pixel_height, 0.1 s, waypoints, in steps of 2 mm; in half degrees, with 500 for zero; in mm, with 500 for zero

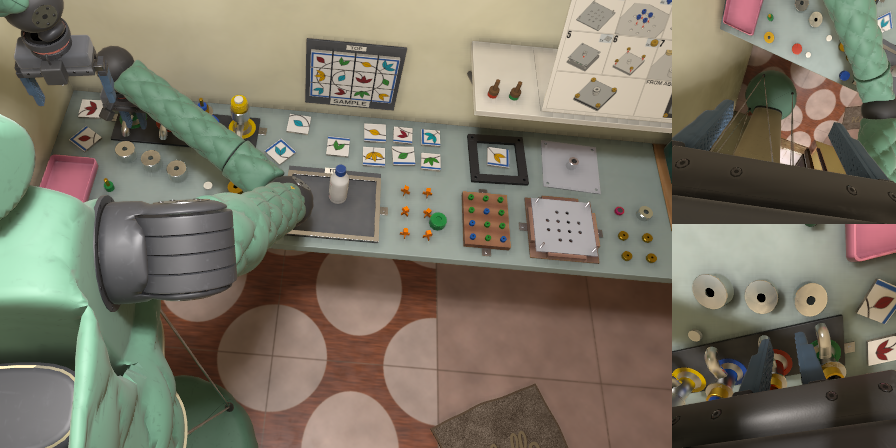R -439 1274 975, 0 100 0, -100 0 7, 26. L -407 852 706, 0 100 0, 99 0 11, 110. Camera 2200, 5 88 48, 100 -6 0

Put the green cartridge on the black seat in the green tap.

R120148449500499501503 L075095674500500500500
